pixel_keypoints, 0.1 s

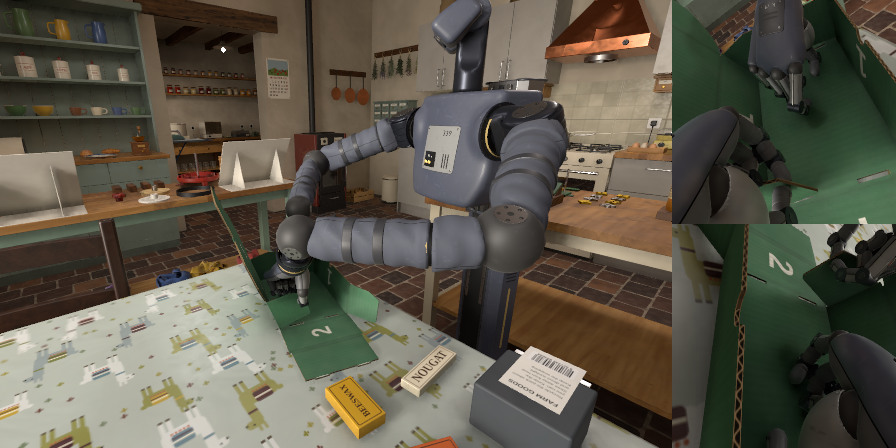R -91 175 882, 1 96 29, -5 29 -96, 27, tips 16 18 106, 16 76 108, 6 44 74, -10 40 66, -22 39 60. L -77 167 723, 14 91 38, 53 26 -81, 0, tips 14 -36 107, 20 -49 107, 7 -46 61, -10 -42 56, -22 -41 51. Base. Camera 433, -1 -95 -30

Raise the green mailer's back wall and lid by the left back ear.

R462547509465604506464614516t502504502i499504504m500500500r500500500l500500500 L455552510469627511465620510t506485491i503513490m500501502r499500500l501501501 B500500500
